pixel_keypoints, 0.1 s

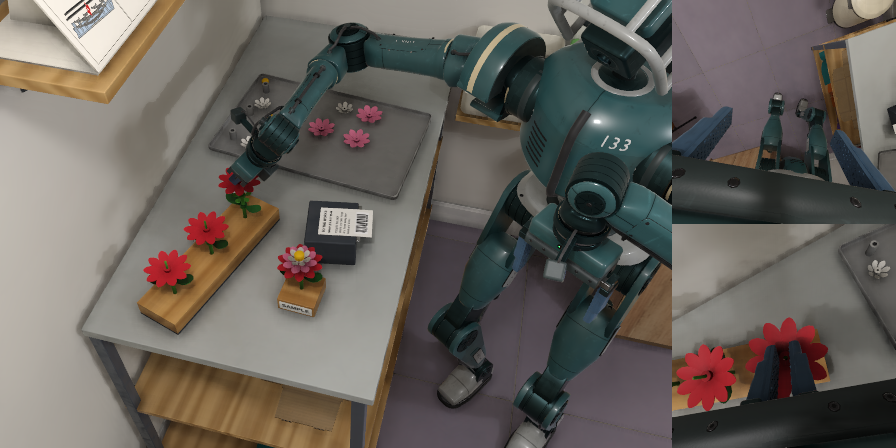R -204 -101 1436, -48 31 82, 53 -65 55, 13. L 309 89 970, 0 65 76, -69 -55 47, 110. Base. Camera 1197, 0 -65 -76

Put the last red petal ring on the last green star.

R424396502399434505405426500 L739512500 B500500500
